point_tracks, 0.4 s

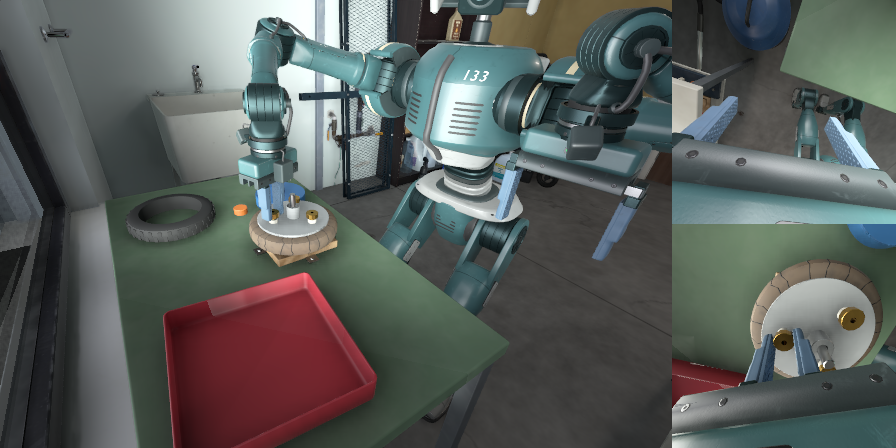R -127 -27 665, -4 85 52, 54 -42 73, 24. L 277 5 429, -1 86 52, -64 -41 65, 110. Base. Camera 412, 3 -86 -52
0: (267.7, 152.3, 0.602)
1: (264.2, 214.1, 0.649)
2: (279.0, 205.6, 0.680)
10: (585.4, 134.9, 0.367)
11: (499.6, 207.8, 0.472)
12: (606.7, 249.5, 0.387)
base: (0.000, 0.000, 0.000)

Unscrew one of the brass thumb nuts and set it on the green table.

0: (267.8, 152.2, 0.602)
1: (273.6, 214.3, 0.649)
2: (270.3, 205.5, 0.680)
10: (585.5, 134.9, 0.367)
11: (499.7, 207.8, 0.472)
12: (606.8, 249.6, 0.387)
